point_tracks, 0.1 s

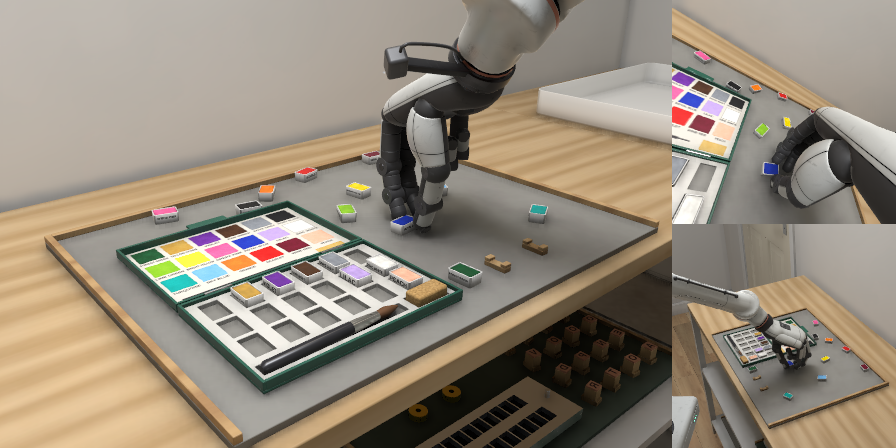R 94 -17 790, 0 91 42, -36 -39 85, 13, tips 21 48 176, 34 84 178, 9 82 177, -14 57 89, -30 57 80. Base. Camera 339, -1 -91 -41
0: (418.9, 110.2, 0.740)
1: (420.5, 213.8, 0.776)
2: (407.7, 203.4, 0.804)
3: (0.021, 0.048, 0.176)
4: (0.034, 0.084, 0.178)
5: (0.009, 0.082, 0.177)
6: (-0.014, 0.057, 0.089)
7: (-0.030, 0.057, 0.080)
base: (0.000, 0.000, 0.000)

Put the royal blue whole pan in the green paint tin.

0: (418.5, 100.1, 0.735)
1: (417.6, 202.7, 0.777)
2: (409.8, 196.6, 0.794)
3: (0.022, 0.052, 0.175)
4: (0.034, 0.080, 0.177)
6: (-0.014, 0.057, 0.086)
7: (-0.030, 0.058, 0.077)
